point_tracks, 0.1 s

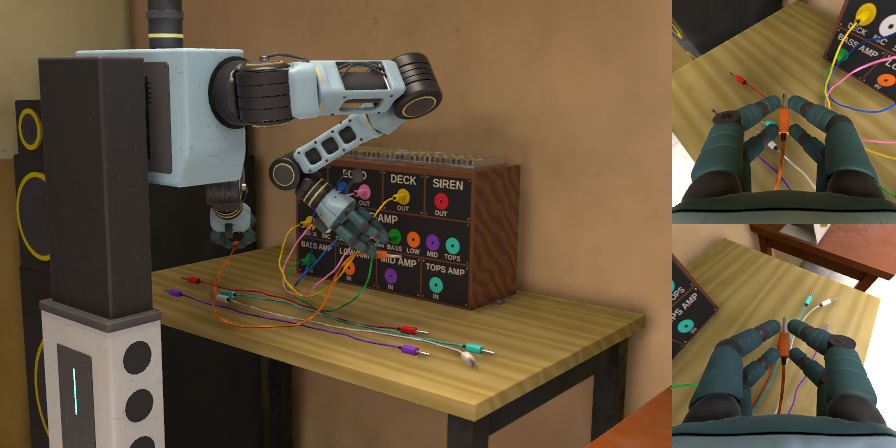R 79 38 1669, 76 64 -8, -22 15 -96, 6, tips 19 -11 131, 19 11 131, -19 13 132, -19 -13 132. L -222 27 1902, 0 45 89, 100 -1 1, 7, tips 19 12 131, 19 -11 131, -19 -13 132, -19 13 132. Base. Camera 511, 0 -98 -18
0: (328.6, 202.7, 1.679)
1: (377.3, 241.4, 1.682)
2: (374.8, 243.7, 1.656)
3: (0.019, -0.011, 0.131)
4: (0.019, 0.011, 0.131)
5: (-0.019, 0.013, 0.132)
6: (-0.019, -0.013, 0.132)
10: (228.2, 210.0, 1.795)
11: (240.2, 235.1, 1.902)
12: (228.0, 235.2, 1.902)
13: (0.019, 0.012, 0.131)
14: (0.019, -0.011, 0.131)
15: (-0.019, -0.013, 0.132)
16: (-0.019, 0.013, 0.132)
base: (0.000, 0.000, 0.000)

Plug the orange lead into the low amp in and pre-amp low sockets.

0: (327.5, 190.1, 1.701)
1: (375.5, 225.6, 1.724)
2: (376.0, 227.8, 1.698)
4: (0.019, 0.012, 0.131)
5: (-0.019, 0.005, 0.129)
6: (-0.019, -0.005, 0.129)
10: (236.1, 207.6, 1.790)
11: (257.4, 233.2, 1.892)
12: (245.7, 233.0, 1.898)
15: (-0.019, -0.006, 0.129)
16: (-0.019, 0.006, 0.129)
